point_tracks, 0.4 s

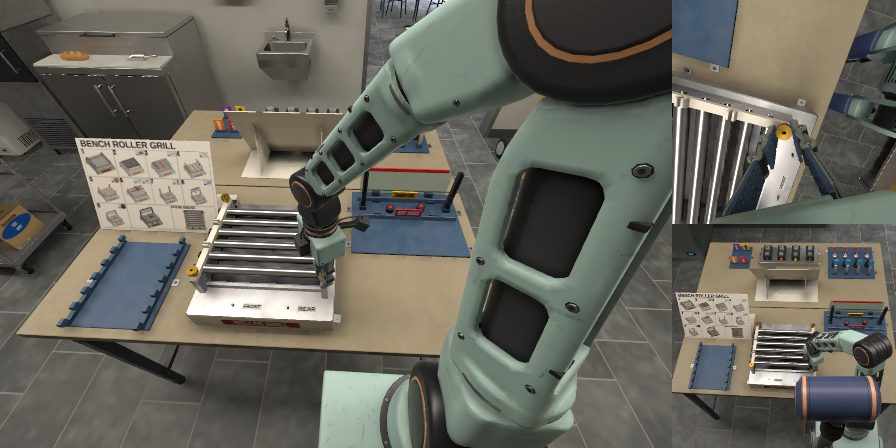R -29 118 631, 0 64 77, 47 68 -57, 24. Base. Head 3 50. Camera 716, 0 -65 -76
0: (320.8, 243.4, 0.539)
1: (318.8, 266.1, 0.643)
2: (327.1, 280.6, 0.619)
base: (0.000, 0.000, 0.000)
head: (0.052, 0.869)

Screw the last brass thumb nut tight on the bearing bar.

0: (320.7, 243.3, 0.539)
1: (325.9, 267.1, 0.641)
2: (319.6, 279.4, 0.621)
